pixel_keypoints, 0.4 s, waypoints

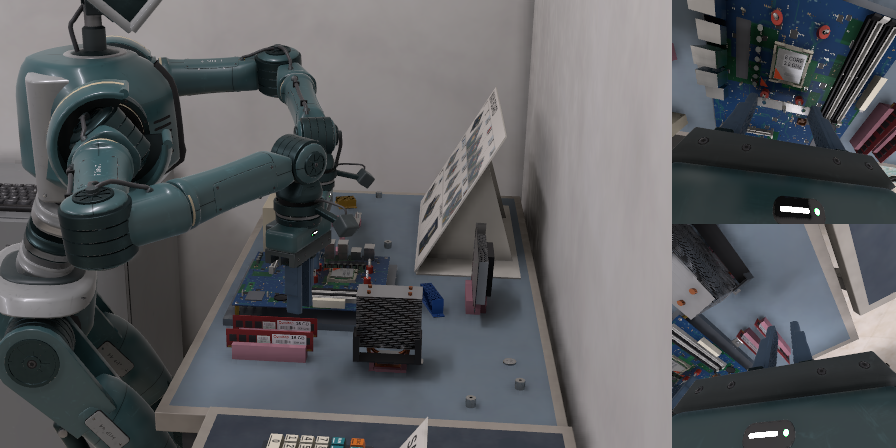R -52 109 1457, -1 95 33, -44 29 -85, 19. L -35 51 1770, 0 95 33, -10 32 -94, 71. Base. Camera 708, 0 -94 -33

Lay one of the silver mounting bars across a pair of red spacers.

R462494500 L479446502476558504482533499 B500500500
